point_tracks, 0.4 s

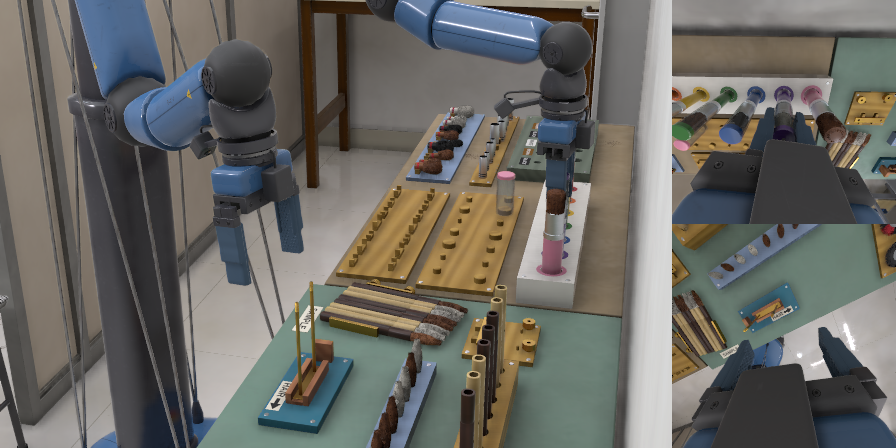R -84 40 1199, 12 94 32, -56 34 -76, 94. L 342 -48 1539, 4 92 38, -44 36 -82, 28. Base. Camera 704, -2 -92 -39
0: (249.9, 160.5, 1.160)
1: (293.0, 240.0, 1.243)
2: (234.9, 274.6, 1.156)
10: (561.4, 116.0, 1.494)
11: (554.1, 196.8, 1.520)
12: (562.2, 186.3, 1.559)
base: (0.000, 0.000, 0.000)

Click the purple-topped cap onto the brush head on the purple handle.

0: (252.6, 161.1, 1.159)
1: (295.3, 240.8, 1.242)
2: (237.3, 275.3, 1.155)
10: (562.5, 120.2, 1.496)
11: (556.0, 197.4, 1.535)
12: (559.5, 192.9, 1.551)
